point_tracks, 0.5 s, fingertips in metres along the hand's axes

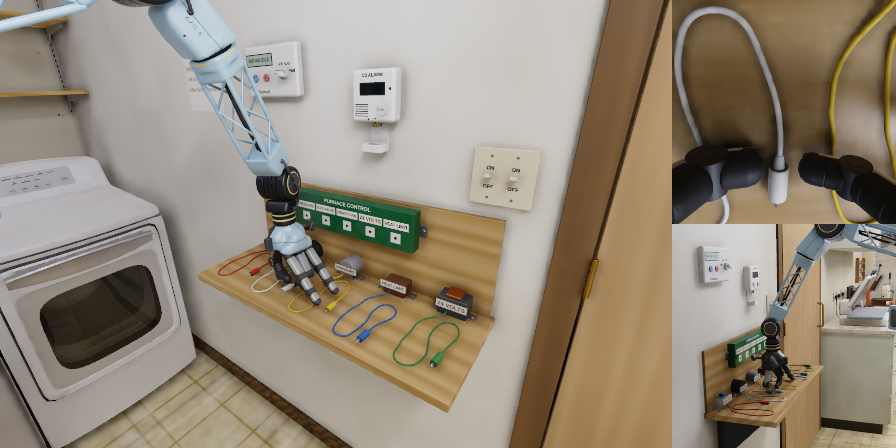R -114 161 917, 8 94 34, 72 17 -67, 22, tips 0 -25 158, 30 123 158, 0 20 160, -30 123 158. Camera 504, -4 -92 -38
0: (286.7, 241.8, 0.877)
1: (287.6, 280.8, 0.931)
2: (297.7, 285.3, 0.903)
3 thumb: (0.000, -0.025, 0.158)
4 index: (0.030, 0.123, 0.158)
5 middle: (0.000, 0.020, 0.160)
6 ring: (-0.030, 0.123, 0.158)

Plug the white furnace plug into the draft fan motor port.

0: (286.6, 242.7, 0.878)
1: (289.4, 282.3, 0.927)
2: (295.8, 285.3, 0.909)
3 thumb: (0.000, -0.018, 0.158)
4 index: (0.030, 0.125, 0.157)
5 middle: (0.000, 0.011, 0.160)
6 ring: (-0.030, 0.125, 0.157)
